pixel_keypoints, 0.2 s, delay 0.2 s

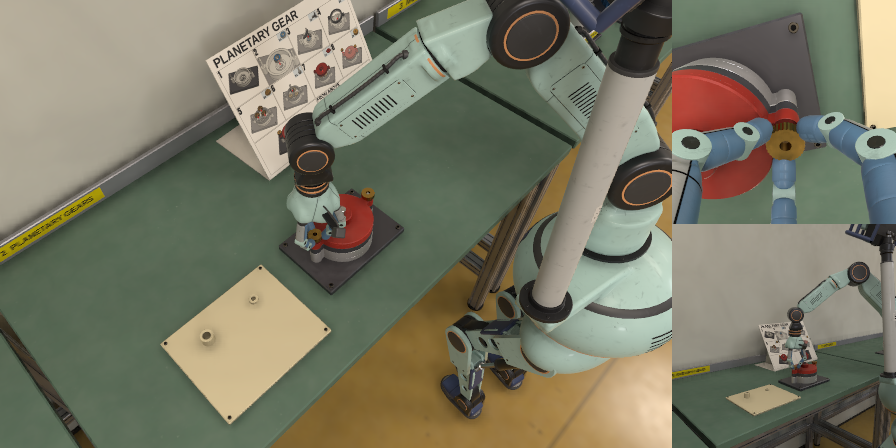R -40 19 1055, 1 58 82, -100 1 0, 22, tips 0 -18 146, 18 9 146, -17 10 146. Base. Camera 969, -1 -58 -81

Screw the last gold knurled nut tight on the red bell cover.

R476456501482520495475506507t500514494i481492490m515487491 B500500500
